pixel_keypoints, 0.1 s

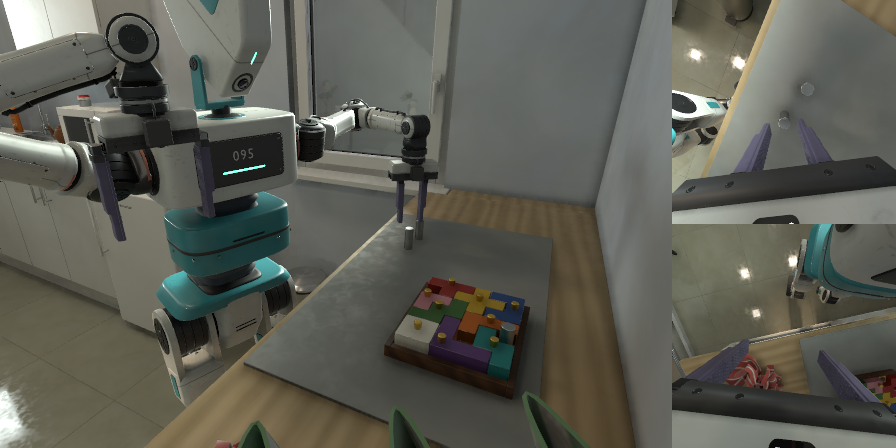R -268 -7 635, 1 92 38, 76 -26 60, 128. L 214 -19 1164, 1 93 38, 99 -6 12, 48. Base. Camera 537, -1 -92 -38

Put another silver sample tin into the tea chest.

R317379500 L575430500 B500500500
